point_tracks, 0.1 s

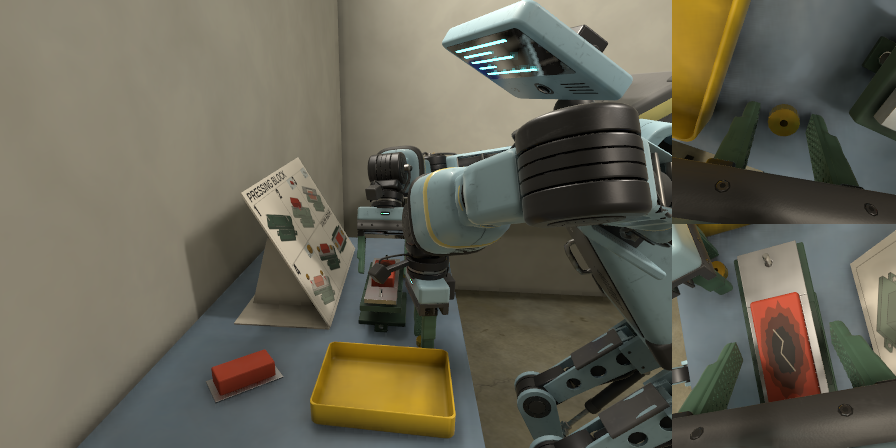R 95 88 836, -7 97 -23, -98 -2 18, 78. L 152 196 729, 2 95 30, -4 -30 95, 42. Base. Camera 1229, -3 -95 -30
0: (385.2, 209.2, 0.863)
1: (408.0, 268.4, 0.827)
2: (358.4, 266.3, 0.845)
10: (425.4, 272.4, 0.694)
11: (418.6, 326.5, 0.759)
12: (427.1, 346.4, 0.700)
base: (0.000, 0.000, 0.000)

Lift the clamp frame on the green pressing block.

0: (385.4, 212.6, 0.865)
1: (408.1, 271.9, 0.829)
2: (358.6, 269.7, 0.847)
10: (426.5, 257.8, 0.679)
11: (420.5, 314.3, 0.744)
12: (427.1, 333.6, 0.685)
